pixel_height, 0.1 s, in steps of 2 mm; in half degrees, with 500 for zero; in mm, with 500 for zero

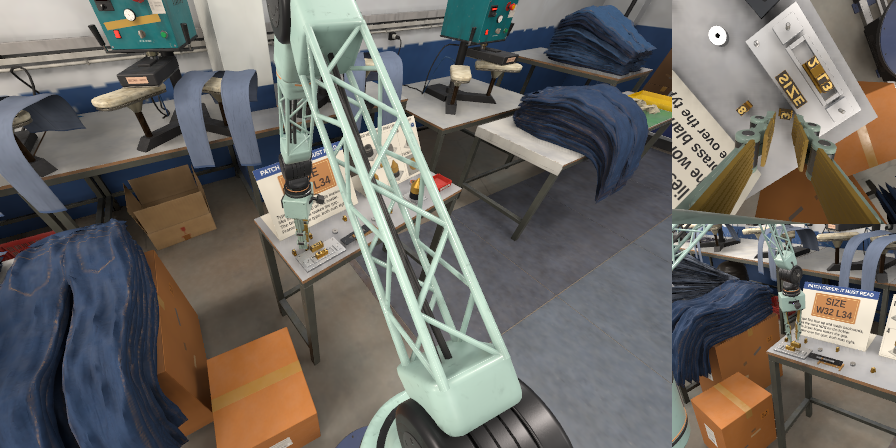R -126 791 755, 0 100 0, -12 0 -99, 27. Camera 1660, 0 68 73, 100 0 0

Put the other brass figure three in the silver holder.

R303241430500500500500
